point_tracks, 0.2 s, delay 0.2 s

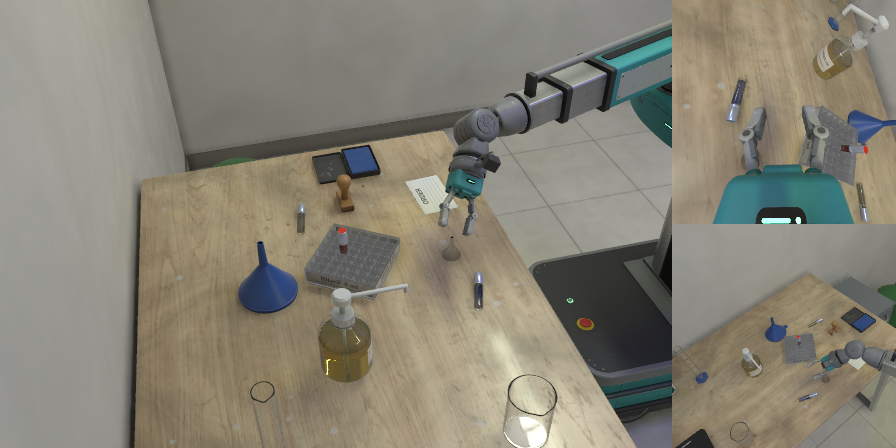R 218 3 1292, -24 93 -27, -90 -32 -30, 40. Camera 958, -6 -77 -63
0: (467.4, 164.9, 1.325)
1: (468.6, 230.1, 1.301)
2: (440.5, 219.4, 1.283)

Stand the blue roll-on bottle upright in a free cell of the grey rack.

0: (476.0, 165.0, 1.321)
1: (485.4, 228.5, 1.285)
2: (452.9, 222.2, 1.282)
